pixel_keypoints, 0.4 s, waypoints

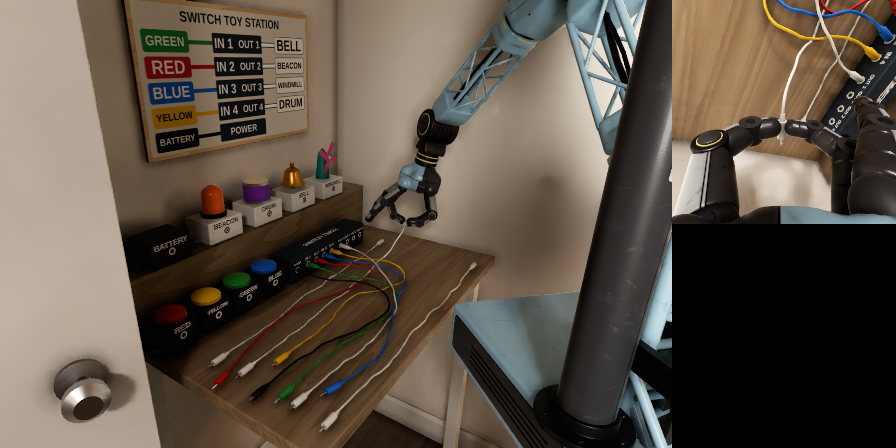R 193 -4 1221, -24 89 40, -95 -30 9, 3, tips 0 -16 159, 30 98 175, 0 11 161, -30 94 176. Base. Camera 528, 0 -94 -35

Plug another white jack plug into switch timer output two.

R571441507559503498554501492t500524482i500500500m500464469r500500500 B500500500
